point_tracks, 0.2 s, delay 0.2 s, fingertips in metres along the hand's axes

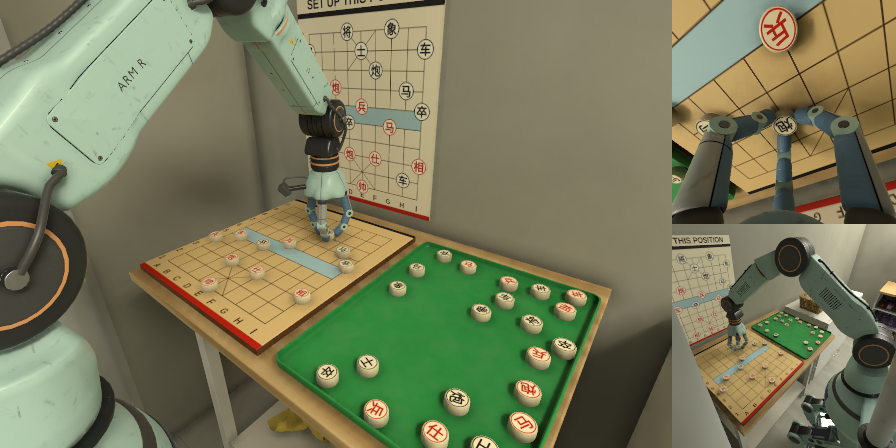R -18 18 859, 3 90 43, 19 -43 88, 25, tips 0 -20 146, 19 11 146, -17 10 146. Base. Camera 413, -4 -90 -43
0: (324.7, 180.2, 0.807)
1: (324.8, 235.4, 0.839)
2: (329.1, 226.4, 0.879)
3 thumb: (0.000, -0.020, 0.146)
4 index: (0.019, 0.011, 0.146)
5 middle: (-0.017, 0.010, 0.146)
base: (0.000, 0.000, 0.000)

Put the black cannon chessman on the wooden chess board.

0: (324.6, 179.4, 0.806)
1: (324.0, 236.2, 0.832)
2: (329.7, 224.3, 0.885)
3 thumb: (0.000, -0.031, 0.146)
4 index: (0.028, 0.017, 0.146)
5 middle: (-0.026, 0.016, 0.147)
